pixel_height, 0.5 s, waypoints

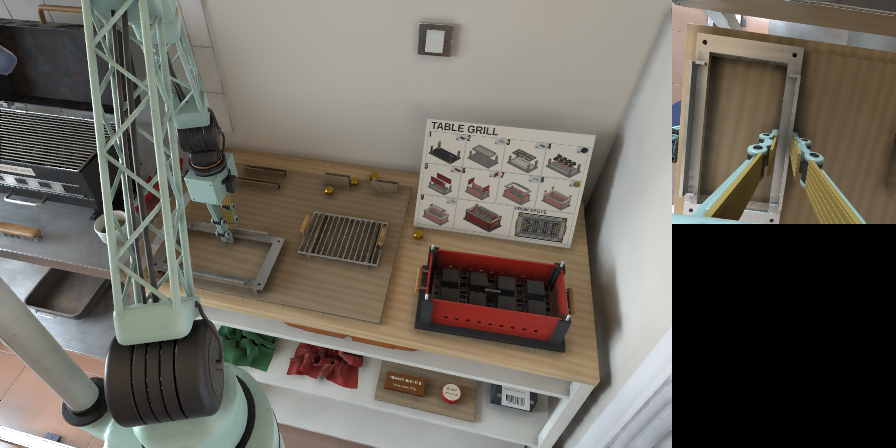R -356 1020 959, 0 100 0, 26 0 97, 22. Base. Camera 1054, -4 72 69, 100 5 0

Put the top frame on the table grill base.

R228229036500500500478 B500500500
